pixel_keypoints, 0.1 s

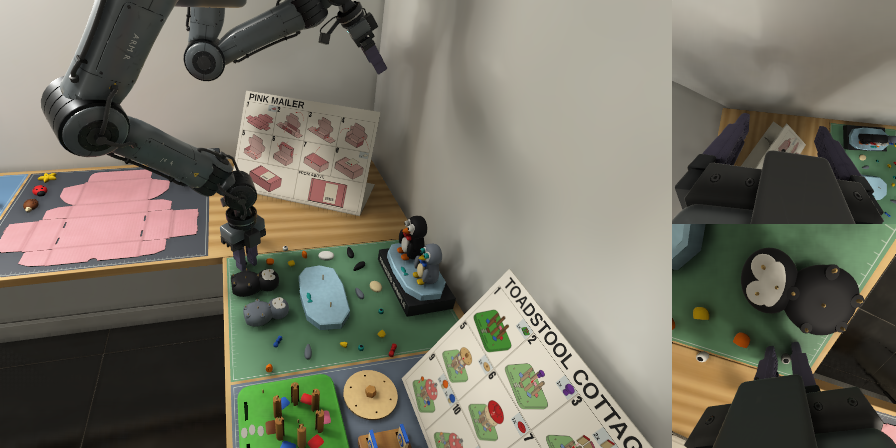R -221 94 1077, -4 81 59, -70 40 -60, 23. L 108 -436 1172, 52 64 57, 15 59 -79, 94. Base. Camera 1514, 5 -81 -59

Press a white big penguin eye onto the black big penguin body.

R406497500413553494407558506
